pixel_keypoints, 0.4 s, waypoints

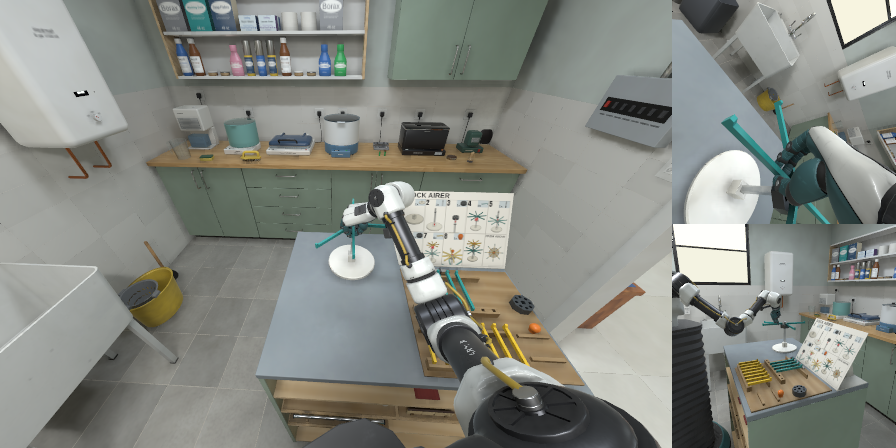R 58 31 762, 0 52 86, -100 -8 4, 4, tips 15 36 124, 24 54 126, 6 55 125, -10 42 57, -22 41 52. Base. Camera 692, 0 -80 -60

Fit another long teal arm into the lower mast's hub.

R519484503518512503514512502t500507498i499495498m500496498r500499500l501499501 B500500500
